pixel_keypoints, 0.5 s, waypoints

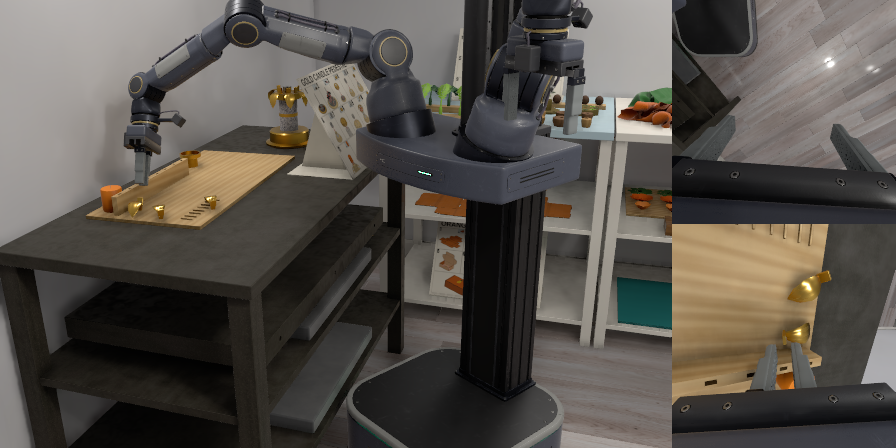R -463 -105 1738, -3 99 -12, -11 -12 -99, 16. L 311 -161 1117, 3 93 36, 54 29 -79, 110. Base. Camera 581, -3 -93 -35

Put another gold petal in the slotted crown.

R308384497308460497303456497 L706223500734353500670332500 B500500500
